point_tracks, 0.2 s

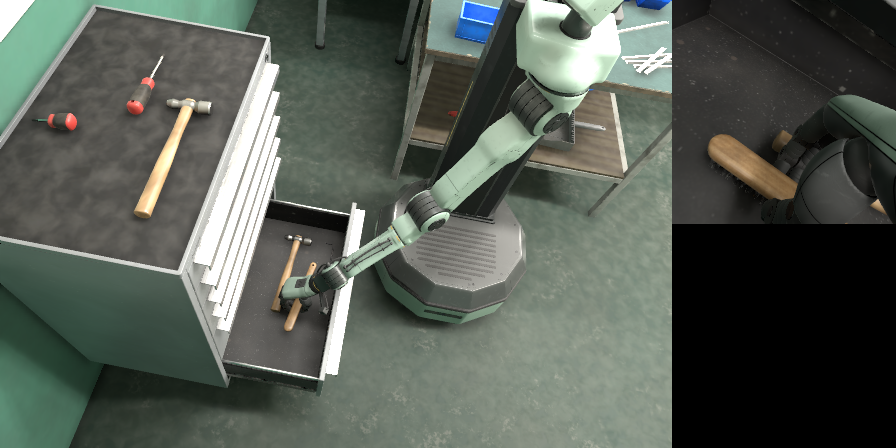R -139 285 1719, -6 61 79, -97 -22 9, 24, tips 19 32 149, 27 76 150, 5 74 150, -16 73 145. Camera 1816, 8 -52 -85
0: (294.2, 288.7, 1.624)
1: (300.6, 307.9, 1.717)
2: (288.1, 304.9, 1.721)
3: (0.019, 0.032, 0.149)
4: (0.027, 0.076, 0.150)
5: (0.005, 0.074, 0.150)
6: (-0.016, 0.073, 0.145)

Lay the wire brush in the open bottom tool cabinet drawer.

0: (294.1, 288.7, 1.624)
1: (298.7, 307.5, 1.717)
2: (289.9, 305.3, 1.720)
3: (0.019, 0.031, 0.149)
4: (0.027, 0.077, 0.150)
5: (0.005, 0.075, 0.150)
6: (-0.016, 0.074, 0.145)
